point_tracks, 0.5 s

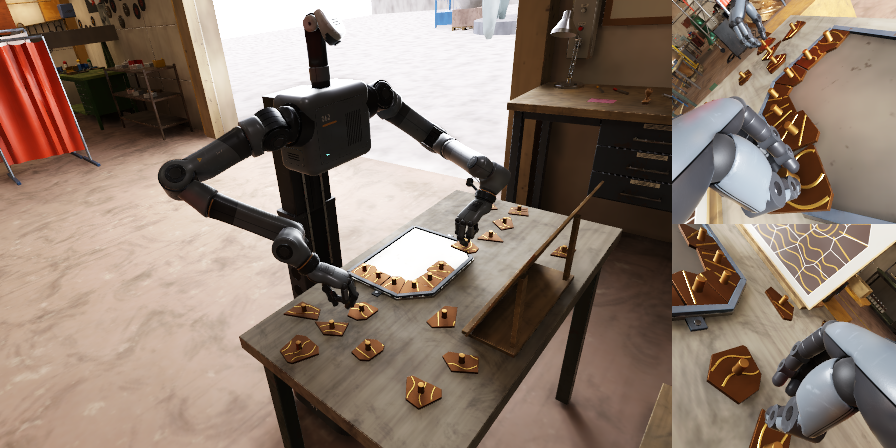R 15 210 1153, 18 87 47, 95 -4 -29, 20, tips 16 29 124, 25 65 125, 6 65 125, -13 40 66. L 413 51 1355, 4 90 43, 78 -30 54, 4, tips 16 -34 123, 24 -53 125, 6 -55 124, -14 -42 57. Base. Camera 802, -10 -88 -47
0: (332.6, 264.0, 1.098)
1: (333.6, 300.0, 1.159)
2: (347.7, 300.3, 1.148)
3: (0.016, 0.029, 0.124)
4: (0.025, 0.065, 0.125)
5: (0.006, 0.065, 0.125)
6: (-0.013, 0.040, 0.066)
10: (467.2, 204.5, 1.304)
11: (466.1, 237.7, 1.362)
12: (461.5, 240.1, 1.349)
13: (0.016, -0.034, 0.123)
14: (0.024, -0.053, 0.125)
15: (0.006, -0.055, 0.124)
16: (-0.014, -0.042, 0.057)
base: (0.000, 0.000, 0.000)

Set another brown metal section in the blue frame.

0: (310.6, 276.0, 1.063)
1: (314.4, 311.1, 1.129)
2: (323.1, 317.4, 1.099)
4: (0.025, 0.066, 0.125)
10: (439.2, 211.8, 1.279)
11: (439.1, 245.8, 1.335)
12: (432.8, 246.1, 1.334)
13: (0.019, -0.050, 0.117)
14: (0.023, -0.044, 0.122)
15: (0.006, -0.048, 0.120)
16: (-0.013, -0.042, 0.057)
